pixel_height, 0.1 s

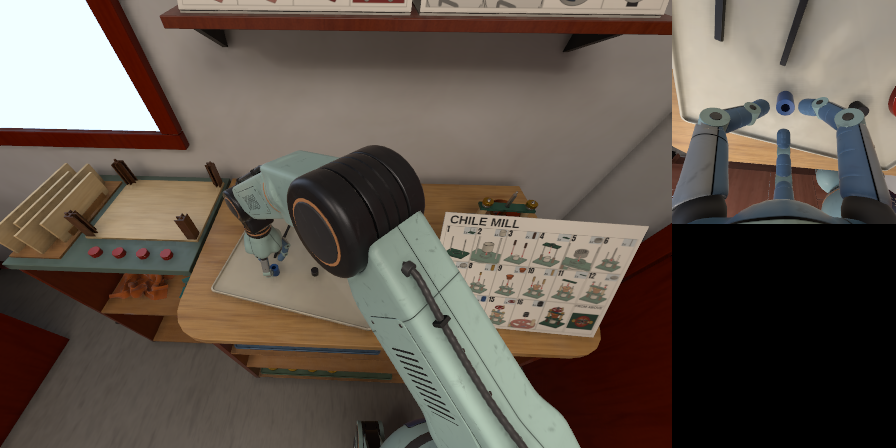R -180 638 384, 0 100 0, 91 0 -41, 39, tips 0 -27 146, 24 14 147, -24 13 147. Base. Camera 701, 0 77 63, 100 0 0

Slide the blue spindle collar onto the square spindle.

R272264051500500500500t500500500i500500500m500500500 B500500500
